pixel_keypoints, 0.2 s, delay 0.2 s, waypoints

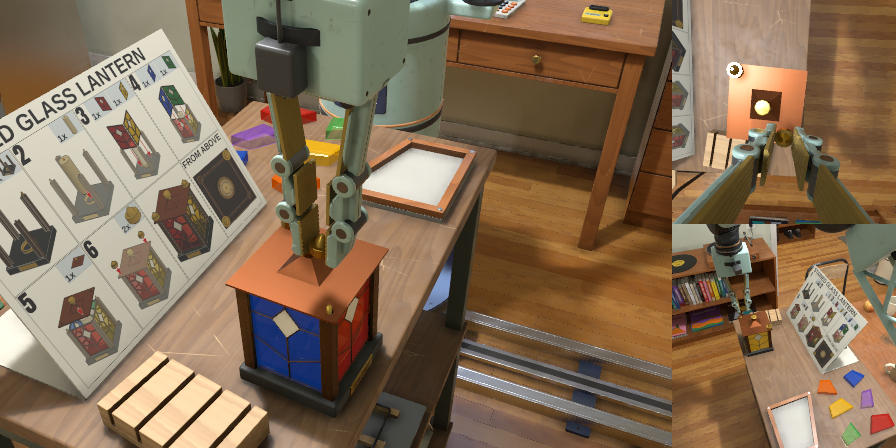R -13 8 632, 1 79 62, 87 30 -39, 23. Camera 1472, -1 -80 -60

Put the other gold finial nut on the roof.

R490420513481578497501585517
